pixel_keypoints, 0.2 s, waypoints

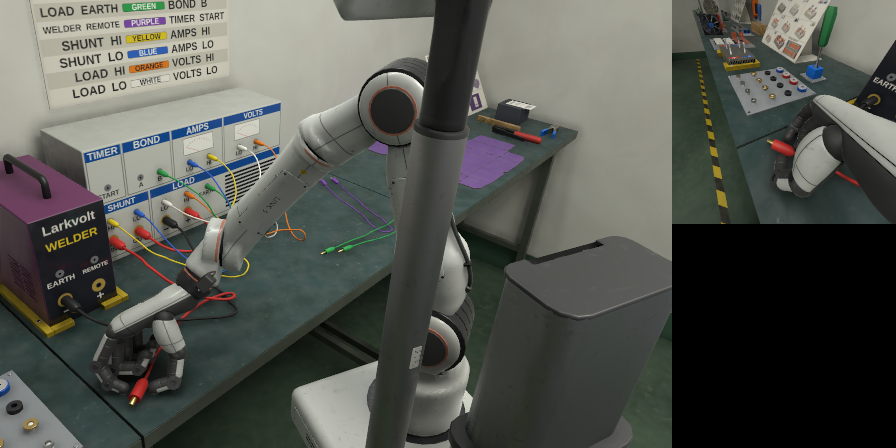R -333 288 910, -4 100 1, -100 -3 -9, 16, tips 24 40 155, 24 93 156, 9 61 105, -14 57 94, -31 55 84. Base. Camera 717, 8 -87 -49

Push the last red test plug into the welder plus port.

R306647500313752500295752501t501504500i501496500m500500500r500501500l501500500
